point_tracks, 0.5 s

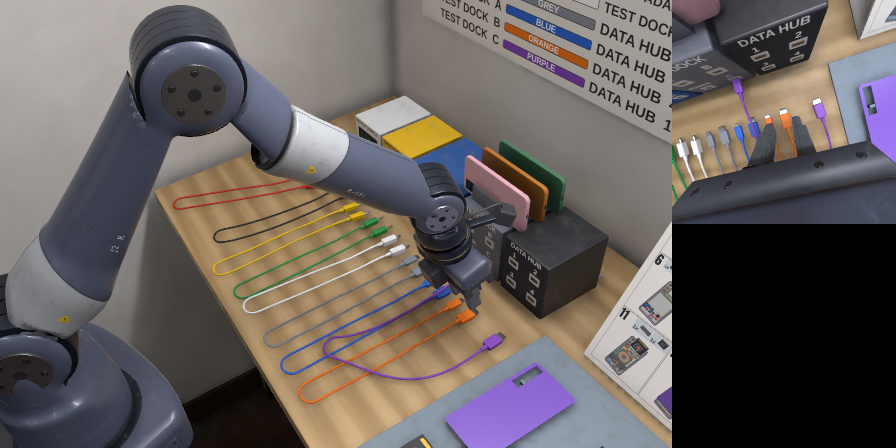R 192 103 936, 34 60 72, 50 54 -68, 26. Camera 771, -9 -75 -66
0: (447.6, 245.8, 0.849)
1: (454.6, 283.2, 0.952)
2: (474.4, 302.1, 0.921)

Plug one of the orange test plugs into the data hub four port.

0: (447.0, 266.8, 0.873)
1: (453.9, 301.0, 0.976)
2: (473.1, 320.1, 0.944)
